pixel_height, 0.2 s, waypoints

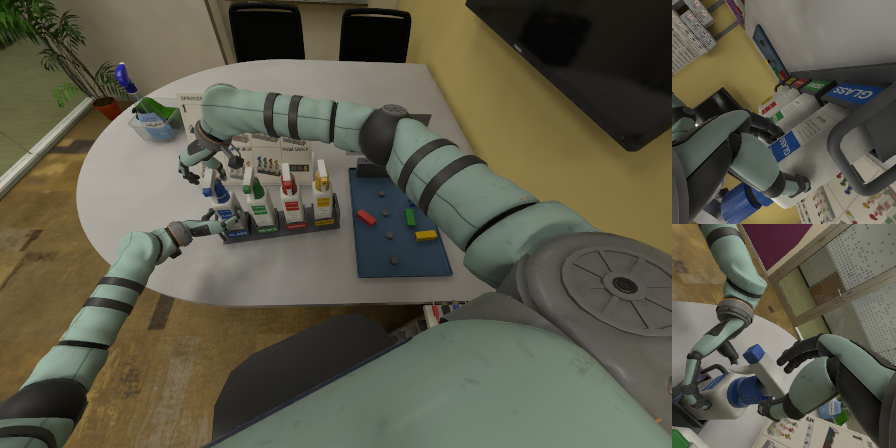R -291 402 387, -7 98 18, -98 -4 -20, 46, tips 12 10 105, 20 69 106, 6 68 105. L -294 523 379, 13 24 96, -99 0 13, 50, tips 12 -9 104, 17 -71 105, 2 -71 105. Base. Head -24 53. Camera 650, 3 84 54, 100 -4 0

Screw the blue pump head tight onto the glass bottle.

R208179251499497516501t500500500i500500500m500501501 L225210124499499500486t507463489i500525495m501512498 B500500500
